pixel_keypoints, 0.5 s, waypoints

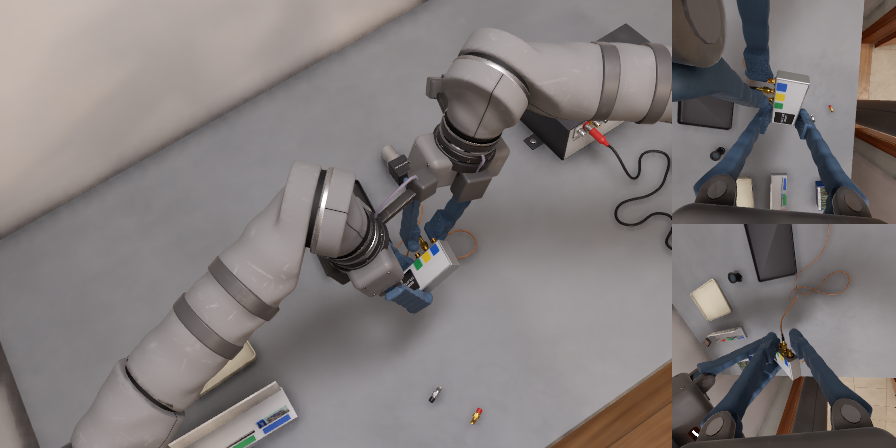R 107 12 899, -18 61 77, 91 -19 36, 18. L 88 73 896, 43 35 83, 37 77 -52, 37. Camera 967, -14 -51 -85

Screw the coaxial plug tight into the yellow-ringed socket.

R620397536571519502596515508 L520561516582608512568569502
